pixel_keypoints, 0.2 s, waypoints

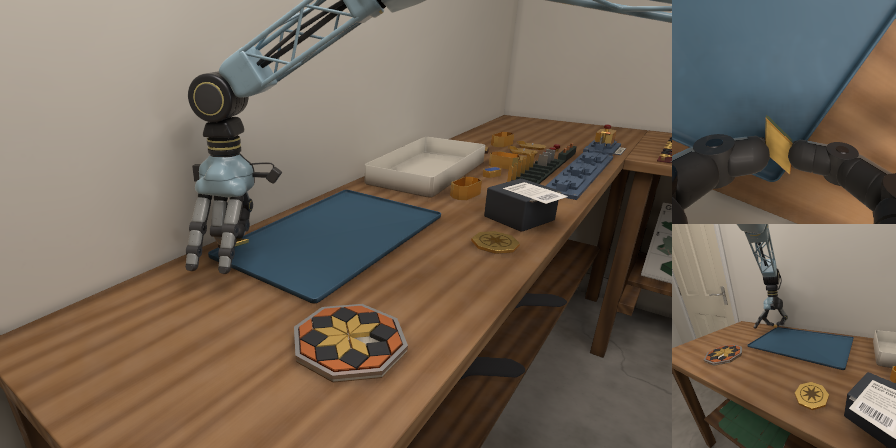R -201 33 919, 1 93 38, -18 37 -91, 13, tips 0 -23 158, 30 115 165, 0 13 161, -30 115 165. Camera 445, -2 -91 -41

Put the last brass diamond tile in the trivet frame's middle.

R406435455413523451408529464t500501499i500499500m500497498r500499500
